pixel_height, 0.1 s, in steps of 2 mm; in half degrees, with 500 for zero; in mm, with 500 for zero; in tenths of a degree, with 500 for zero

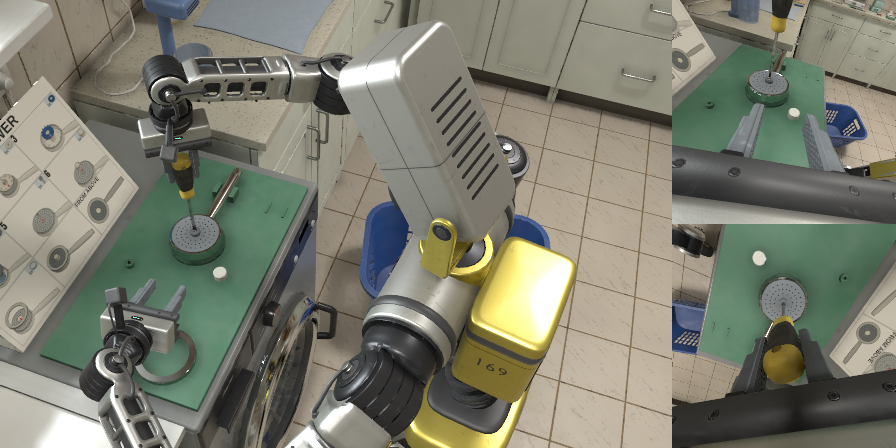R -242 923 848, -1 100 0, -95 -1 -31, 33. L -255 1002 649, 21 34 92, 97 0 -23, 44. Base. Camera 1996, 3 78 62, 100 -3 0

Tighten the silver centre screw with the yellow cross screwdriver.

R182172536500558500490 L164290497 B500500500
